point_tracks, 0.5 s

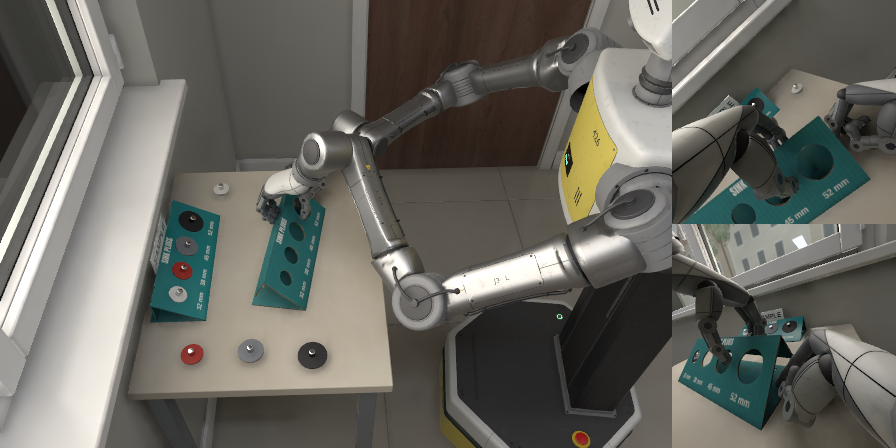R -86 -46 1413, -10 99 -8, -98 -11 -19, 0, tips 22 47 87, 19 51 134, 7 47 80, -11 43 72. L -104 -26 1324, 9 67 74, 97 10 -20, 48, tips 13 -18 134, 25 -84 135, 6 -82 135, -11 -84 131. Base. Camera 1838, -1 -66 -75
0: (304.1, 154.1, 1.422)
1: (303.2, 204.2, 1.415)
2: (294.9, 203.2, 1.411)
3: (0.022, 0.047, 0.087)
4: (0.019, 0.051, 0.134)
5: (0.007, 0.047, 0.080)
6: (-0.011, 0.043, 0.072)
10: (280.0, 172.1, 1.235)
11: (303.0, 212.9, 1.317)
12: (273.7, 210.1, 1.331)
13: (0.013, -0.018, 0.134)
14: (0.025, -0.084, 0.135)
15: (0.006, -0.082, 0.135)
16: (-0.011, -0.084, 0.131)
base: (0.000, 0.000, 0.000)

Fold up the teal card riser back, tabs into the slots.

0: (304.2, 158.5, 1.432)
1: (303.8, 208.3, 1.426)
2: (295.6, 207.4, 1.423)
3: (0.023, 0.048, 0.087)
4: (0.016, 0.061, 0.137)
6: (-0.010, 0.043, 0.072)
10: (278.2, 174.1, 1.242)
11: (302.4, 214.6, 1.321)
12: (275.4, 212.9, 1.336)
13: (0.014, -0.018, 0.134)
14: (0.025, -0.081, 0.136)
15: (0.006, -0.076, 0.134)
